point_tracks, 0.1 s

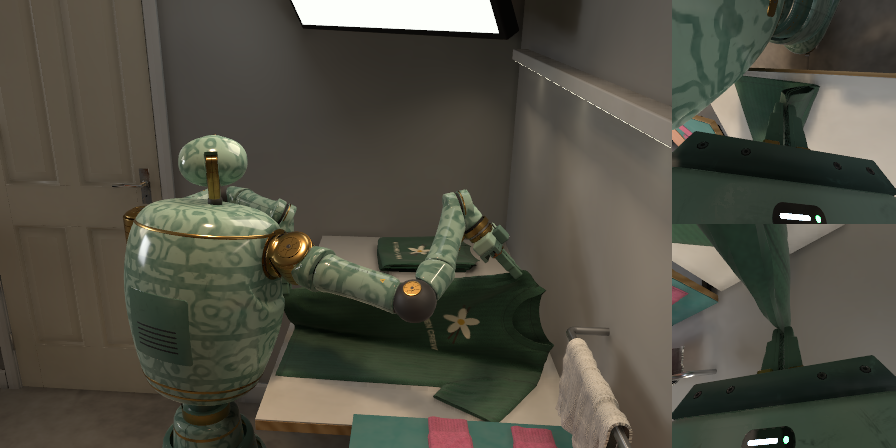R 431 115 1521, 67 74 3, 33 -33 88, 4. L -136 182 1759, 7 100 -7, 39 3 92, 5. Base. Camera 1708, -1 -94 -33
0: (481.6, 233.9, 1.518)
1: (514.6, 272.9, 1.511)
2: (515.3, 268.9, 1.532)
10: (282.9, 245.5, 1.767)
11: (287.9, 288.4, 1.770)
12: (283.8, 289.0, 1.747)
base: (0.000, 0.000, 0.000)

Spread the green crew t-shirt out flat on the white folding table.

0: (482.4, 239.6, 1.526)
1: (514.9, 278.4, 1.521)
2: (515.5, 275.0, 1.539)
10: (283.7, 248.3, 1.772)
11: (288.0, 291.2, 1.773)
12: (284.7, 291.6, 1.755)
